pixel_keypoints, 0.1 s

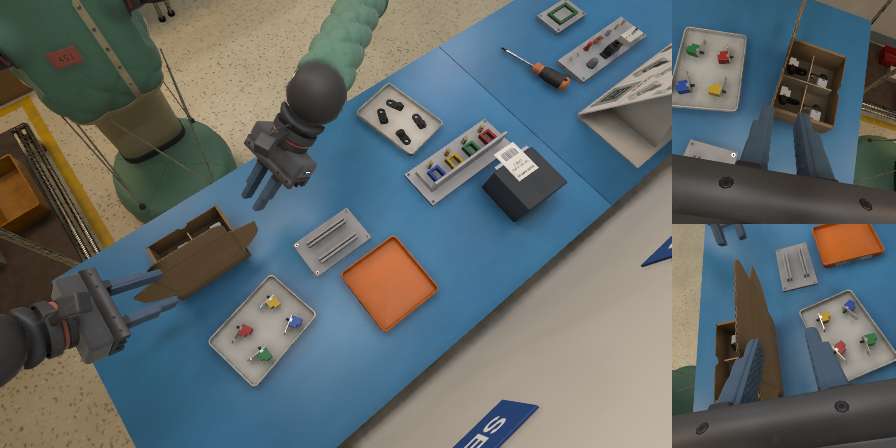R -265 100 573, 59 -19 78, 60 75 -27, 40. L -140 -45 652, -54 69 48, -68 -69 24, 20. Base. Camera 1692, 3 -36 -93

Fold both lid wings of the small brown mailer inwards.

R251628513328562510346608510 L458391482414456486428482484 B500500500
